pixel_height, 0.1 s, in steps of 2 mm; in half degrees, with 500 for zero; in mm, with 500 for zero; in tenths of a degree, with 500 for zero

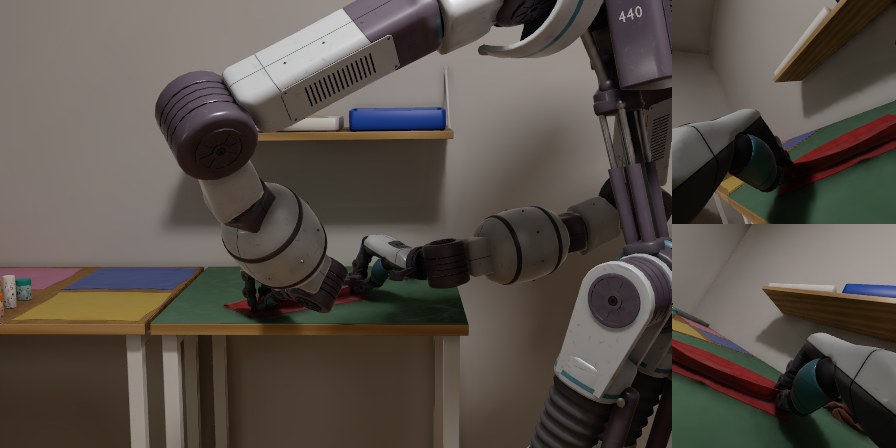R 40 409 1992, -47 70 54, -36 -71 61, 0, tips 20 47 154, 30 62 155, 6 59 154. L -150 408 1849, -35 70 62, 48 70 -53, 0, tips 19 -47 154, 30 -61 154, 5 -61 155. Base. Camera 1202, 0 14 99, 100 1 0

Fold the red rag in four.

R358281398500500500503t502496499i499512501m499516501 L260297398500500500502t502505498i500487501m501487500 B500500500
